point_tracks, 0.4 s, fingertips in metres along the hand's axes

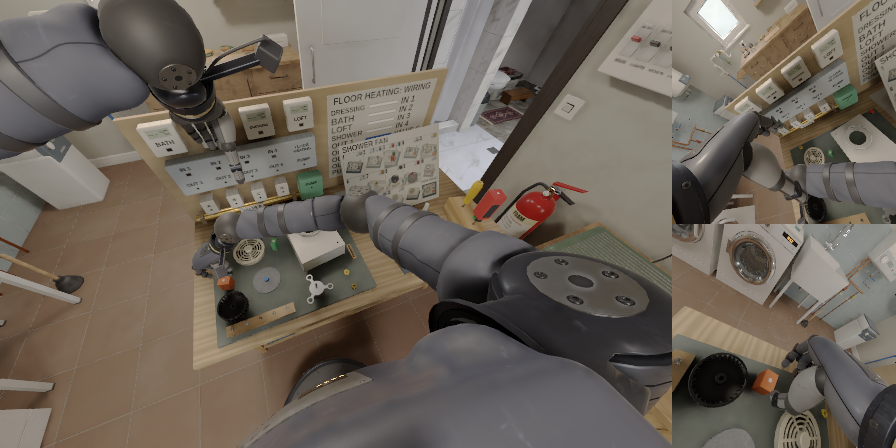R -348 150 667, 0 61 79, -99 10 -8, 25, tips 15 19 124, 15 75 125, 6 43 74, -10 40 66, -21 39 60. L -192 -122 413, 0 61 79, 45 71 -54, 96, tips 15 12 123, 21 -106 124, 4 -106 125, -13 -107 122, -28 -104 102. Base. Head -27 53. Camera 715, 0 -61 -79
0: (198.4, 253.1, 0.572)
1: (225.8, 272.3, 0.669)
2: (210.1, 274.1, 0.665)
3 thumb: (0.015, 0.019, 0.124)
4 index: (0.015, 0.075, 0.125)
5 middle: (0.006, 0.043, 0.074)
6 ring: (-0.010, 0.040, 0.066)
7 little: (-0.021, 0.039, 0.060)
10: (200.2, 86.0, 0.318)
11: (238.1, 175.7, 0.382)
12: (225.3, 141.1, 0.445)
13 thumb: (0.015, 0.012, 0.123)
14 index: (0.021, -0.106, 0.124)
15 middle: (0.004, -0.106, 0.125)
16 ring: (-0.013, -0.107, 0.122)
17 little: (-0.028, -0.104, 0.102)
base: (0.000, 0.000, 0.000)
head: (-0.472, 0.917)

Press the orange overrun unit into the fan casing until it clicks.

0: (198.8, 254.0, 0.575)
1: (226.1, 273.0, 0.672)
2: (210.4, 274.8, 0.669)
5 middle: (0.007, 0.043, 0.074)
7 little: (-0.022, 0.040, 0.059)
10: (199.7, 86.1, 0.318)
11: (237.7, 175.8, 0.382)
12: (224.9, 141.2, 0.445)
